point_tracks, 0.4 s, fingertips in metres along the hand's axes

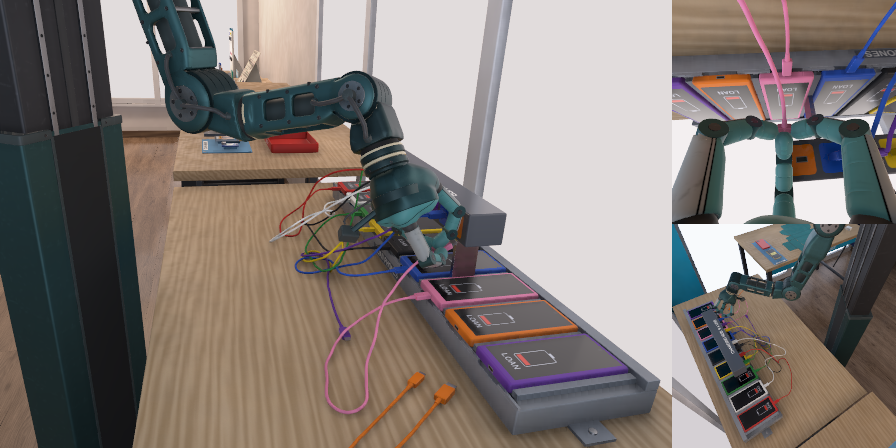R 155 36 734, 58 66 48, 18 -68 71, 6, tips 0 -15 138, 15 8 138, 2 -1 130. Base. Camera 412, 4 -93 -36
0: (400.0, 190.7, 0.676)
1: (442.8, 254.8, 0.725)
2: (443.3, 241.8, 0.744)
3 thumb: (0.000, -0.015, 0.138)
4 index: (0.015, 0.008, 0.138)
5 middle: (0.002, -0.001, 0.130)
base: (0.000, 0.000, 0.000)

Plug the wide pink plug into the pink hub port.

0: (395.3, 194.2, 0.681)
1: (442.4, 255.9, 0.726)
2: (442.6, 243.5, 0.744)
3 thumb: (0.000, 0.008, 0.115)
4 index: (-0.013, -0.010, 0.104)
5 middle: (0.016, -0.009, 0.121)
base: (0.000, 0.000, 0.001)
